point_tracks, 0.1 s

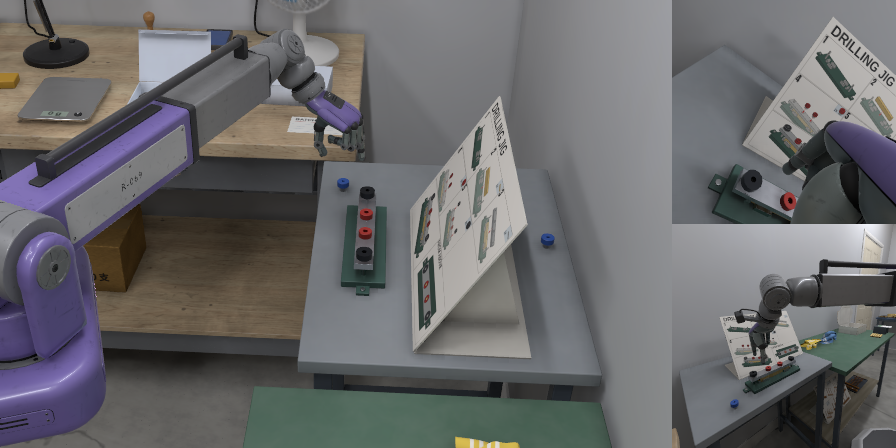R 13 -137 1710, -1 82 57, 97 13 -18, 35, tips 15 10 122, 15 85 123, 6 36 87, -9 31 79, -18 32 70. Base. Camera 1844, 1 -82 -57
0: (342.4, 94.3, 1.641)
1: (327.6, 149.4, 1.715)
2: (356.0, 152.9, 1.705)
3: (0.015, 0.010, 0.122)
4: (0.015, 0.085, 0.123)
5: (0.006, 0.036, 0.087)
6: (-0.009, 0.031, 0.079)
7: (-0.018, 0.032, 0.070)
base: (0.000, 0.000, 0.000)

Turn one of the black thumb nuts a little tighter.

done
